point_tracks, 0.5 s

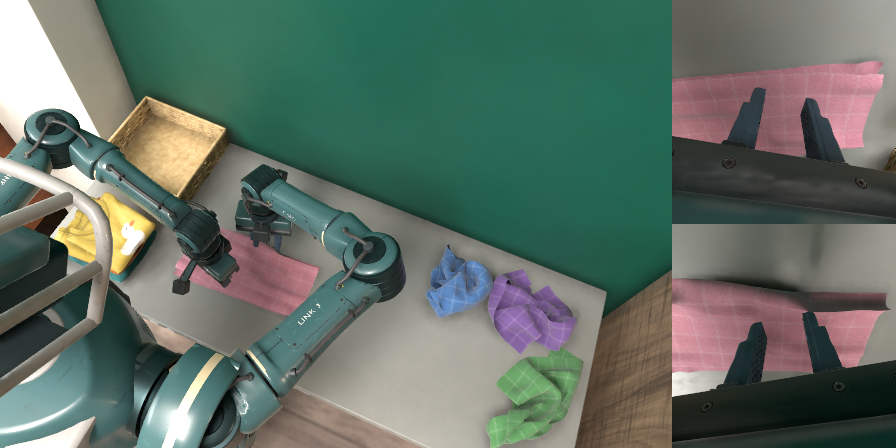R -148 38 1187, -6 52 85, 99 11 0, 36. L -246 106 1143, -3 45 89, -78 -57 26, 35. Base. Camera 1911, 5 -48 -88
0: (263.3, 210.6, 1.085)
1: (253.3, 239.4, 1.187)
2: (279.0, 242.3, 1.187)
10: (205.9, 250.5, 1.036)
11: (206.9, 266.0, 1.150)
12: (226.1, 281.9, 1.136)
base: (0.000, 0.000, 0.000)

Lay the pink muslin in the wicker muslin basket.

0: (251.5, 211.3, 1.103)
1: (243.5, 236.7, 1.209)
2: (266.7, 245.4, 1.201)
10: (216.5, 266.6, 1.040)
11: (214.1, 283.4, 1.151)
12: (237.7, 293.5, 1.143)
